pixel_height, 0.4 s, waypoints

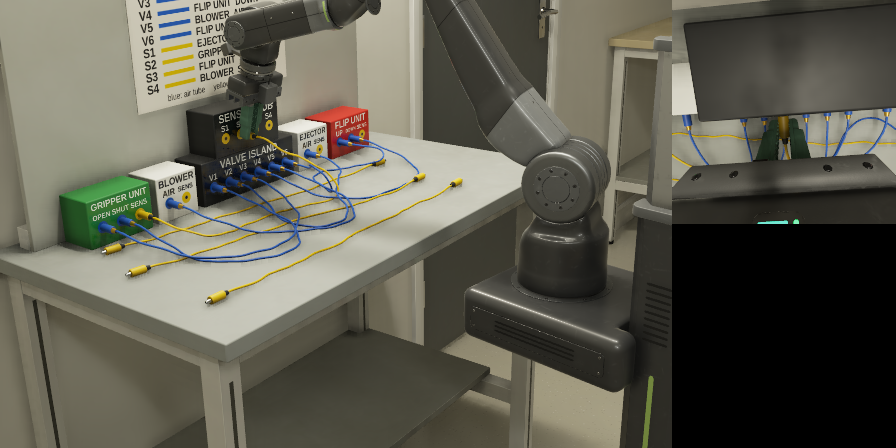R -190 454 1789, -20 97 16, 62 0 78, 12. Base. Camera 589, -1 35 94, 100 4 0

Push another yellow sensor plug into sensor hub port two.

R243129136500500501488 B500500500
